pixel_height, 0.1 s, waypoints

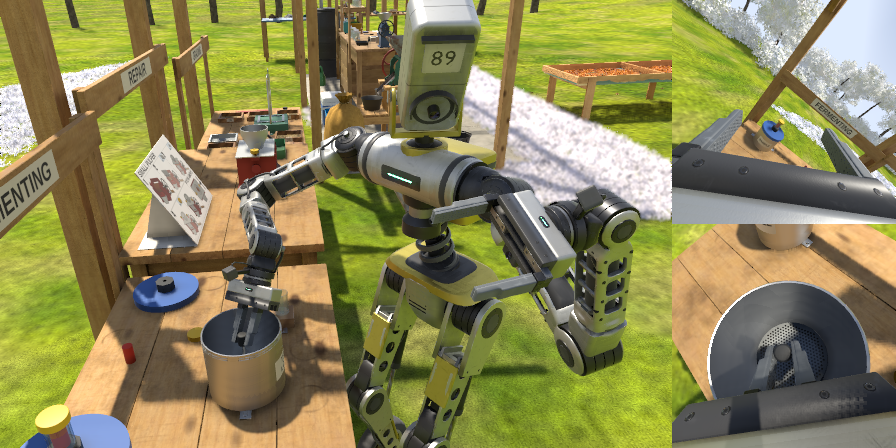R -219 702 886, -24 82 -52, -90 0 43, 21. L 146 310 551, -96 7 -26, -27 -42 87, 110. Base. Camera 828, -1 44 90, 100 3 0

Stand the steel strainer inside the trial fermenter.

R242337126500500500534 L460250518 B501500500
